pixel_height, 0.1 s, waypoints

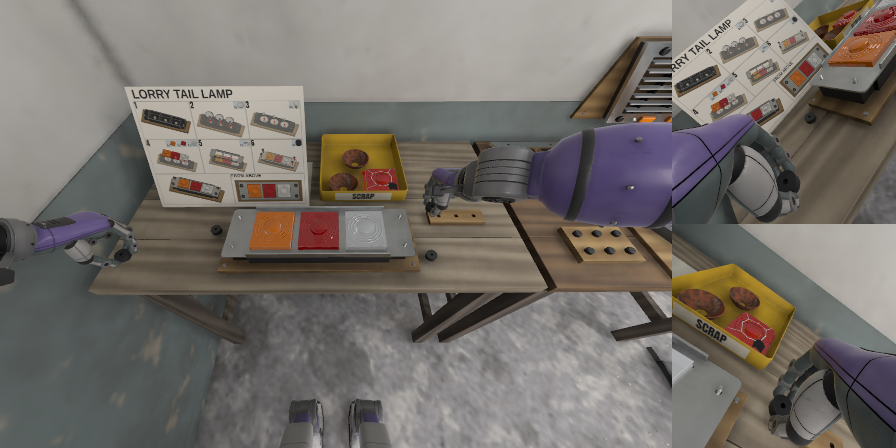R 227 435 364, 0 100 0, 3 0 100, 18, tips 15 30 124, 24 64 125, 5 63 125, -10 43 56. L -440 435 236, 0 100 0, -37 0 -93, 18, tips 15 -29 124, 24 -63 125, 7 -62 125, -11 -43 56. Base. Head 0 54. Camera 514, 0 81 58, 100 0 0

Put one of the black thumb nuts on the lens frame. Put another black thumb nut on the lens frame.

R429205079500495500485t502519494i498488496m500491496r500499500 L123253079499494500486t502479493i498511496m499509496r500500500 B500499500 E500499
